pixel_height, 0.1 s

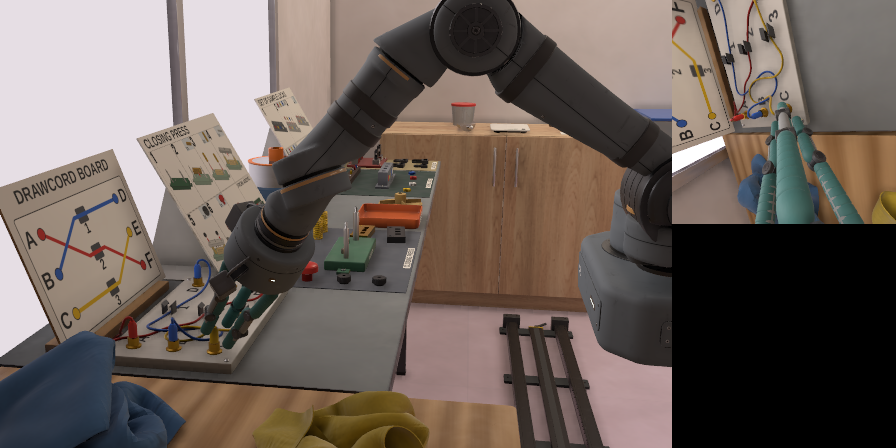R -156 399 980, -43 79 43, 89 31 33, 25. Base. Camera 457, 0 25 97, 100 0 0

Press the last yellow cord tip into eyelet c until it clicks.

R225320069500500500500 B500500500
